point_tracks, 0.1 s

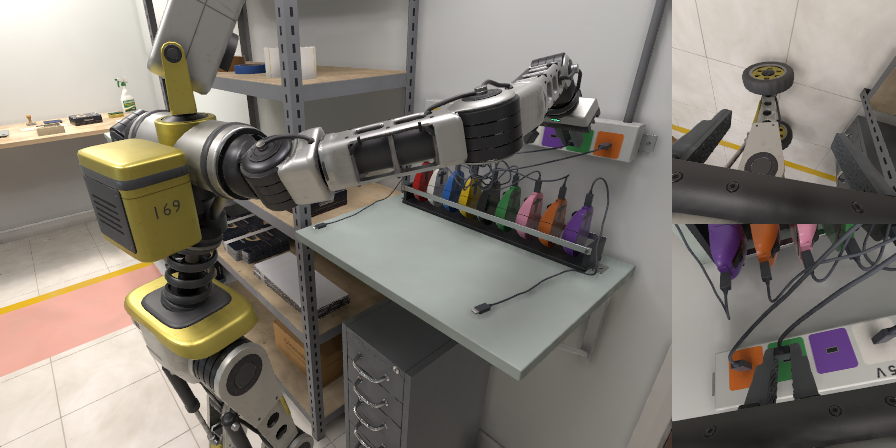R 501 -179 848, 60 41 69, -61 -33 72, 15. L -430 376 1299, 12 99 6, 80 -13 58, 110. Base. Camera 1408, -3 -90 -43
0: (558.6, 104.5, 0.765)
1: (579.0, 140.5, 0.836)
2: (562.0, 137.7, 0.861)
10: (197.9, 302.4, 1.292)
11: (222.4, 332.7, 1.337)
12: (182.7, 344.7, 1.261)
base: (0.000, 0.000, 0.000)

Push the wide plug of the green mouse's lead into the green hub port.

0: (559.3, 104.5, 0.765)
1: (575.9, 139.7, 0.841)
2: (566.1, 138.1, 0.856)
10: (197.9, 302.4, 1.292)
11: (222.4, 332.6, 1.337)
12: (182.7, 344.6, 1.261)
